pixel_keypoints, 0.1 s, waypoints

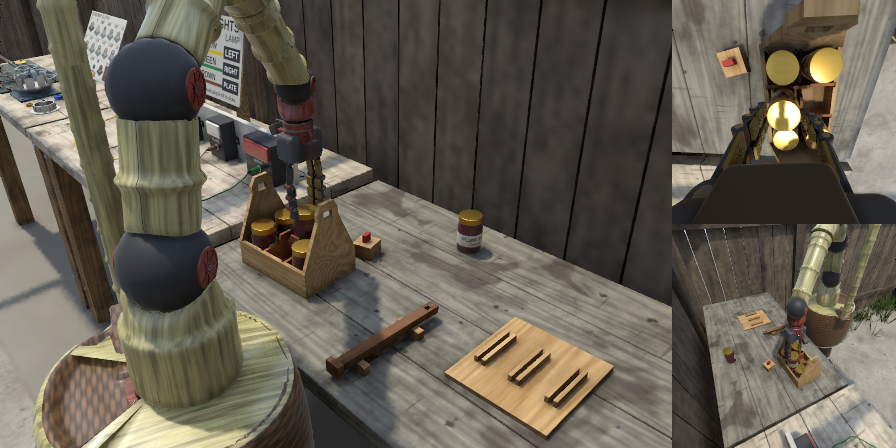R -69 -40 1362, 5 87 48, -70 37 -61, 53. Camera 767, -5 -87 -49

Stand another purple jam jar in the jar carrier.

R465414509479478506459493511
